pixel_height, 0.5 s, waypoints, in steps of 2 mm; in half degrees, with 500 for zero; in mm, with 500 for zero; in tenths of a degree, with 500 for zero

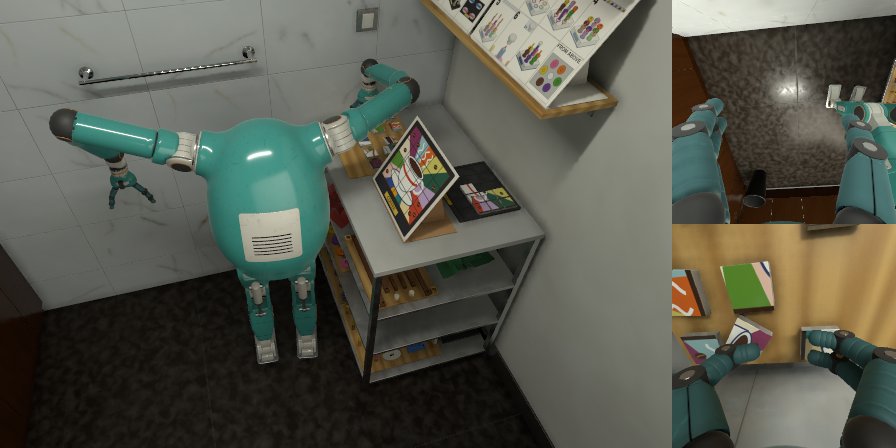R 143 1202 1789, 0 100 5, -97 1 -26, 47, tips 0 -33 129, 12 32 131, -12 32 131. L -763 1298 1356, 0 100 0, 99 0 15, 126, tips 0 75 145, 12 -74 147, -12 -74 147. Base. Camera 2109, 1 72 69, 100 -1 0

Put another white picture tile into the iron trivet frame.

R354118447500500502501t500500500i500500500m500500500 L131201406 B500500500
